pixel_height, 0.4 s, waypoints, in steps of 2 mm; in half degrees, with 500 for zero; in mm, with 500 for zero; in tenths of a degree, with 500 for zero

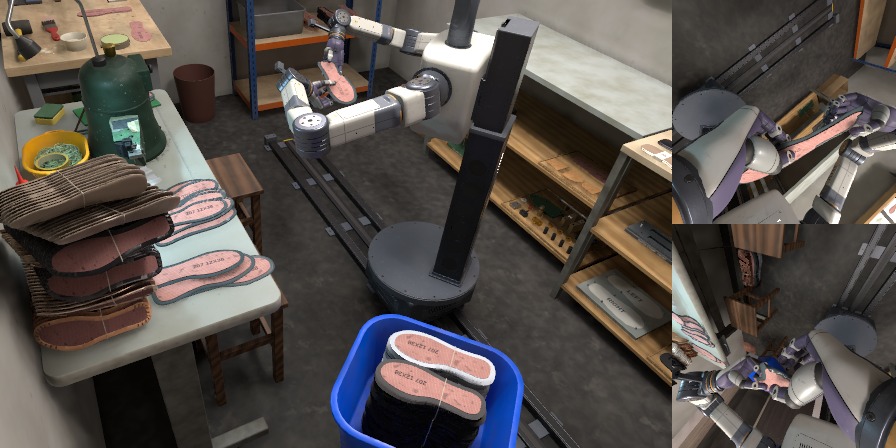R 18 782 1772, -4 -2 -100, -14 99 -1, 35, tips 15 19 124, 21 69 125, 5 68 124, -14 70 122, -29 69 110. L 35 797 1652, 78 -9 63, 9 -96 -25, 0, tips 15 -35 124, 22 -50 126, 4 -51 124, -12 -47 122, -28 -49 109. Base. Camera 1706, 4 65 76, 100 -6 0

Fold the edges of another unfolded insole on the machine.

R327067462500500500513t500496500i500509500m500509501r501508499l502511499 L331086454t501488496i498511496m500500500r500501499l501500500 B500500500
